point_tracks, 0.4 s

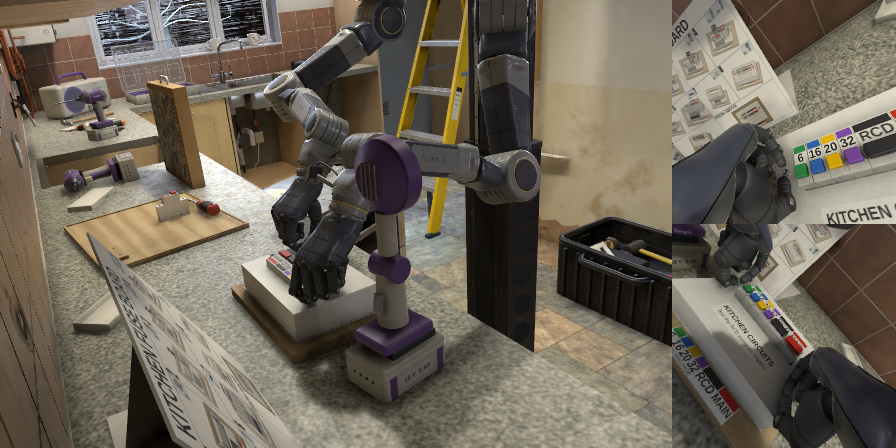R -59 51 1054, 10 93 36, -64 34 -69, 0, tips 18 41 104, 19 53 104, 7 43 70, -10 41 62, -22 40 56. L -19 119 863, 10 92 37, 71 -33 62, 3, tips 16 -35 105, 20 -62 107, 6 -44 74, -10 -42 66, -22 -40 59. Base. Camera 1402, -10 -92 -37
0: (296.2, 190.1, 1.010)
1: (307.7, 247.9, 1.061)
2: (300.5, 251.8, 1.047)
3: (0.018, 0.041, 0.104)
4: (0.019, 0.053, 0.104)
5: (0.007, 0.043, 0.070)
6: (-0.010, 0.041, 0.062)
7: (-0.022, 0.040, 0.056)
10: (313.5, 228.6, 0.818)
11: (327.9, 296.1, 0.870)
12: (317.3, 302.3, 0.855)
13: (0.016, -0.035, 0.105)
14: (0.020, -0.062, 0.107)
15: (0.006, -0.044, 0.074)
16: (-0.010, -0.042, 0.066)
17: (-0.022, -0.040, 0.059)
base: (0.000, 0.000, 0.000)

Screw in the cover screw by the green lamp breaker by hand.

0: (297.2, 194.4, 1.014)
1: (308.8, 251.4, 1.065)
2: (301.5, 255.5, 1.051)
3: (0.018, 0.039, 0.106)
4: (0.018, 0.056, 0.107)
5: (0.006, 0.044, 0.070)
7: (-0.021, 0.040, 0.056)
10: (313.1, 229.0, 0.817)
11: (326.9, 296.9, 0.868)
12: (317.6, 302.3, 0.856)
13: (0.018, -0.044, 0.103)
14: (0.019, -0.053, 0.105)
